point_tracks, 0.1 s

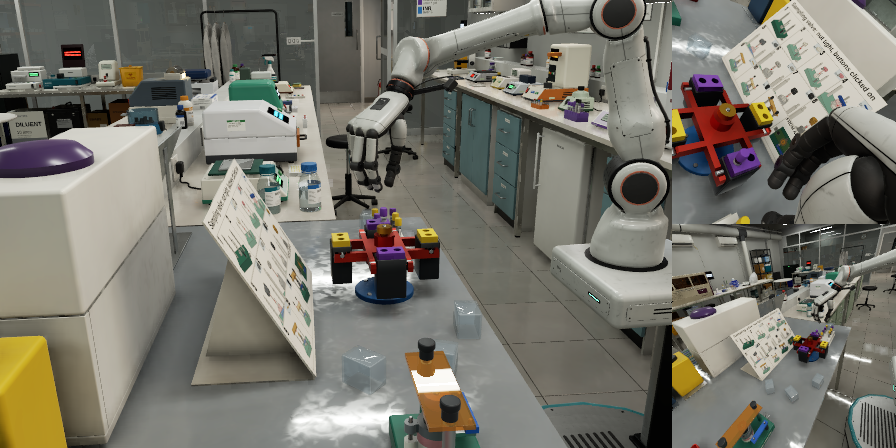R 101 -96 1346, 3 95 30, -76 21 -62, 24, tips 21 44 176, 34 89 178, 9 89 178, -14 57 93, -31 56 84. Base. Camera 1374, -2 -95 -31
0: (380.3, 125.3, 1.311)
1: (387.6, 177.9, 1.360)
2: (373.4, 181.2, 1.332)
3: (0.021, 0.044, 0.176)
4: (0.034, 0.089, 0.178)
5: (0.009, 0.089, 0.178)
6: (-0.014, 0.057, 0.093)
7: (-0.031, 0.056, 0.084)
base: (0.000, 0.000, 0.000)

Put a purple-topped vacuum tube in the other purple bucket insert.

0: (379.4, 139.8, 1.347)
1: (386.8, 190.5, 1.396)
2: (372.2, 193.9, 1.370)
3: (0.022, 0.044, 0.176)
6: (-0.014, 0.058, 0.093)
7: (-0.030, 0.055, 0.085)
